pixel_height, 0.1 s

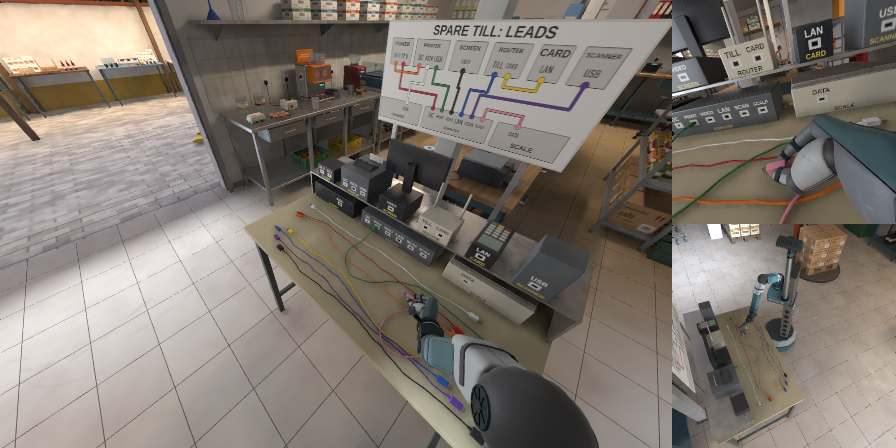R 269 734 416, -37 59 71, 88 -1 47, 0, tips 13 39 123, 17 57 126, 6 39 69. Base. Head 89 42. Camera 765, 0 67 74, 100 0 0

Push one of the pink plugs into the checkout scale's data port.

R409300016500500500500t506524489i505470485m500500500 B500500500
